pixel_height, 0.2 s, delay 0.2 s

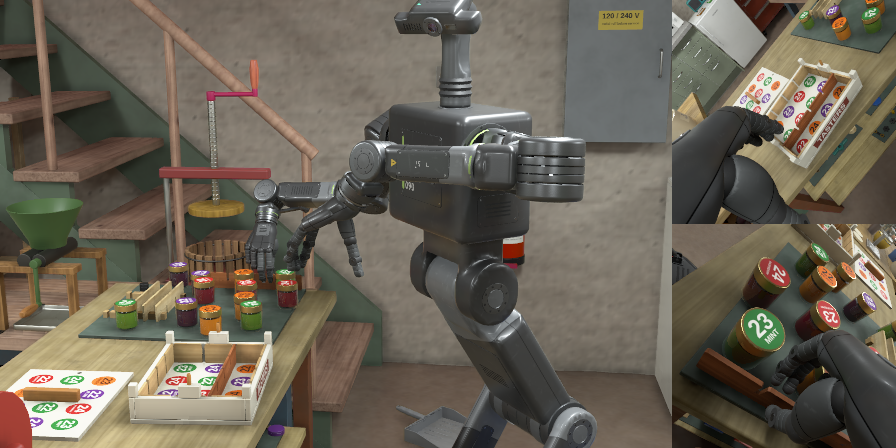R -190 693 2345, 0 100 0, -16 0 -99, 19, tips 15 30 125, 24 64 125, 6 63 125, -10 40 66, -21 39 59. L -21 448 1565, 0 100 0, 87 0 -49, 96, tips 15 12 123, 21 -106 124, 4 -106 125, -13 -107 122, -28 -104 102. Base. Camera 740, 0 23 97, 100 2 0

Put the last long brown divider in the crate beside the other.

R268275046500500500486t500509500i500492500m500491500r500500500l500500500
